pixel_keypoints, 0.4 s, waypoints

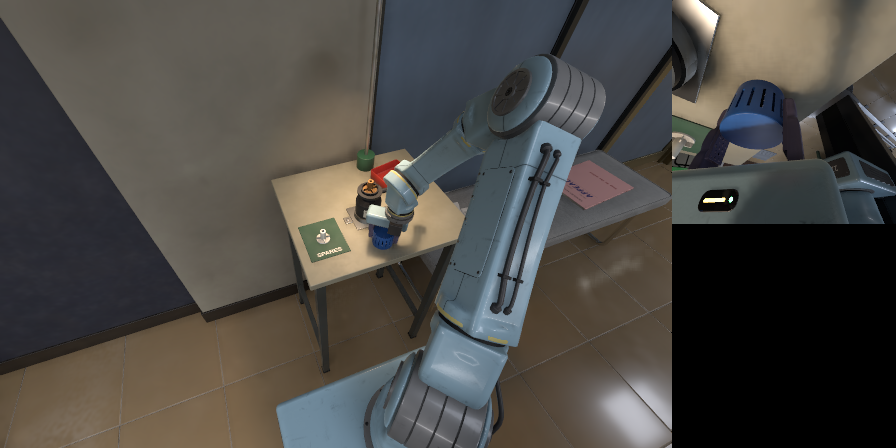R 154 38 844, 0 67 75, 95 24 -21, 56. Base. Camera 680, 0 -67 -75

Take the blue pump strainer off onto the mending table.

R563473502540514504573527499 B500500500
